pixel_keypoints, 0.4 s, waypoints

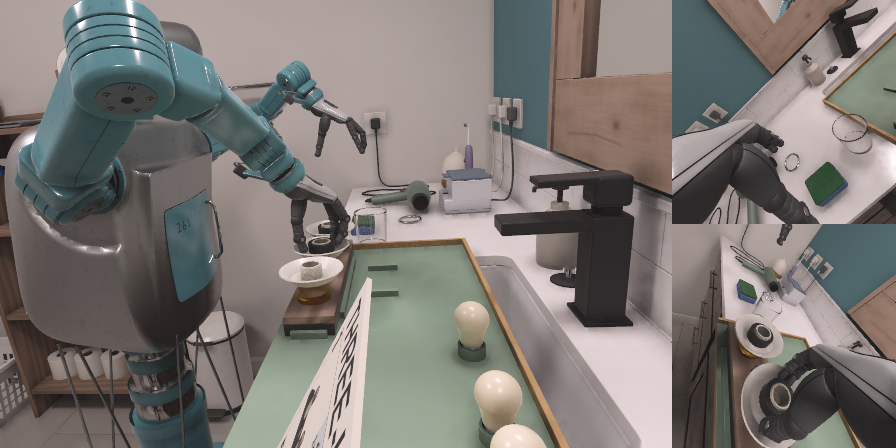R -30 32 827, 9 96 27, 81 -23 54, 57, tips 15 11 125, 24 83 125, 7 83 125. L 10 -194 1170, 9 96 28, -99 6 14, 96, tips 15 12 123, 21 -106 124, 4 -106 125. Base. Camera 368, -9 -96 -28

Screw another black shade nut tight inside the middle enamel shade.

R477430500475535482493514518t500500500i500500500m500500500 L499320500 B500500500
